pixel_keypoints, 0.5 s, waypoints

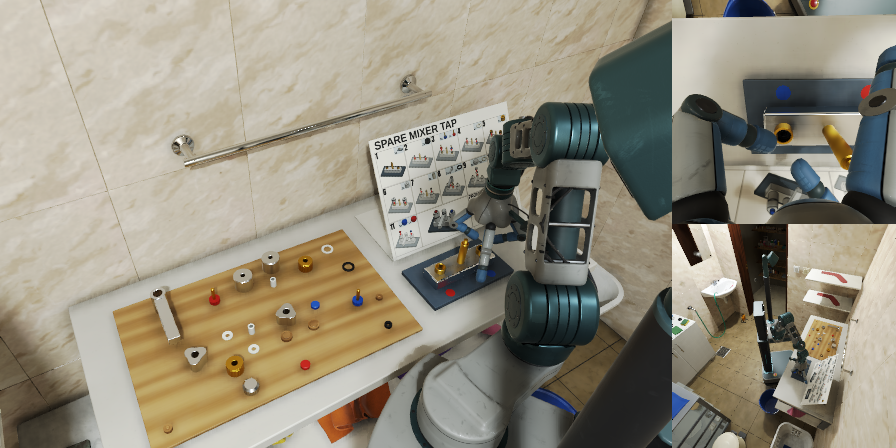R 348 48 1218, -2 74 67, -96 -19 19, 27, tips 0 -23 127, 124 0 138, 0 23 127, -124 0 139. Base. Camera 916, 2 -74 -67

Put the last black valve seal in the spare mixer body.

R654457471652520474634515473t500500501i500500500m500500500r499500500 B500500500
